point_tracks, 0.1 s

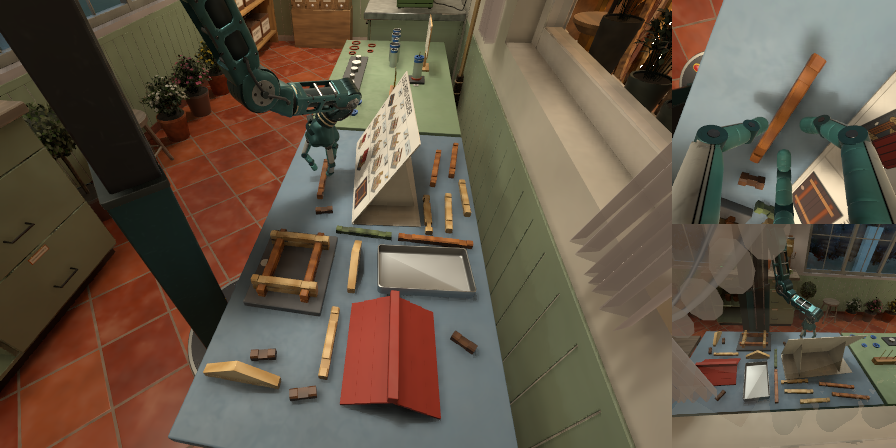R -36 -181 1034, 3 70 71, 100 4 -8, 43, tips 0 -30 153, 26 15 152, -26 15 152. Base. Camera 666, -3 -70 -71
0: (321.2, 131.2, 0.948)
1: (313.6, 165.4, 1.036)
2: (333.6, 165.8, 1.031)
3: (0.000, -0.030, 0.153)
4: (0.026, 0.015, 0.152)
5: (-0.026, 0.015, 0.152)
base: (0.000, 0.000, 0.000)

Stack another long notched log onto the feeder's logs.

0: (321.4, 130.7, 0.949)
1: (313.7, 164.7, 1.037)
2: (333.7, 165.2, 1.032)
5: (-0.026, 0.015, 0.153)
base: (0.000, 0.000, 0.001)
